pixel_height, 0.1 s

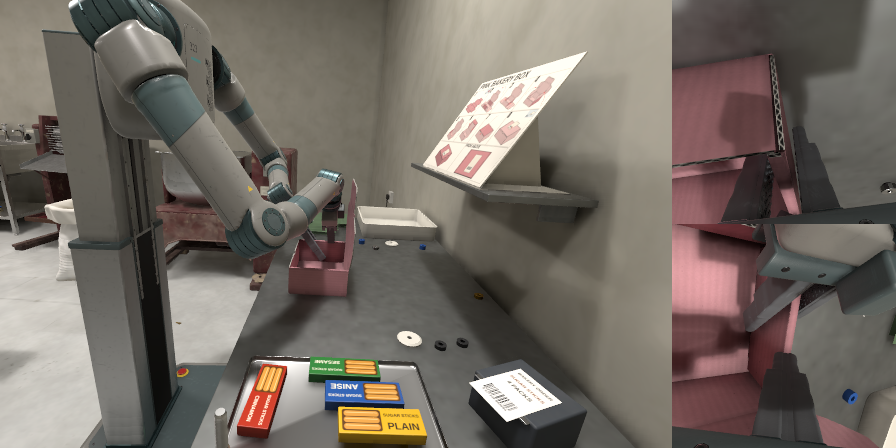R 6 369 1054, 6 85 52, 0 -52 85, 0. L -25 435 1061, 58 81 -1, 1 1 100, 19. Base. Camera 461, 2 28 96, 100 -6 0

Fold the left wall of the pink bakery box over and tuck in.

R330244071497501499501 L321254026501500500505 B500500500
